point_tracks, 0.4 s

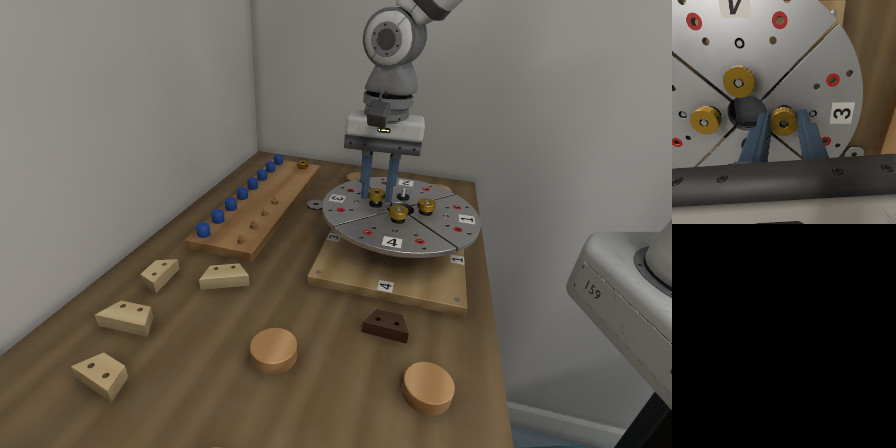R 66 -52 626, -6 86 50, -98 -13 12, 26. Base. Camera 388, 6 -86 -51
0: (385.1, 115.3, 0.566)
1: (390.7, 192.2, 0.624)
2: (361.7, 188.7, 0.629)
base: (0.000, 0.000, 0.000)

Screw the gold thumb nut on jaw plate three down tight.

0: (384.6, 115.6, 0.565)
1: (378.8, 193.3, 0.618)
2: (372.4, 188.1, 0.634)
